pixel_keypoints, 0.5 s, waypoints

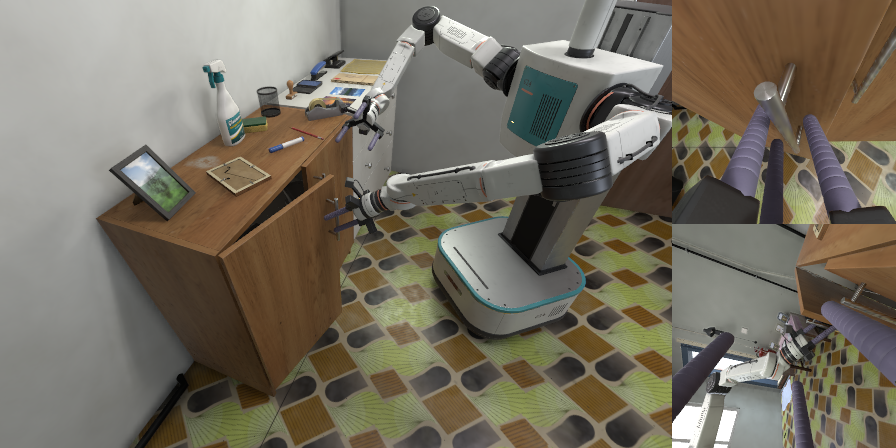R 61 -291 1057, -36 67 -64, -82 9 56, 116. L -8 -11 1015, -78 32 53, 23 -64 73, 45. Camera 1328, -5 -75 -65

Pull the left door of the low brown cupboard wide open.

R529341500536358500500373500 L528475500498489490495500510
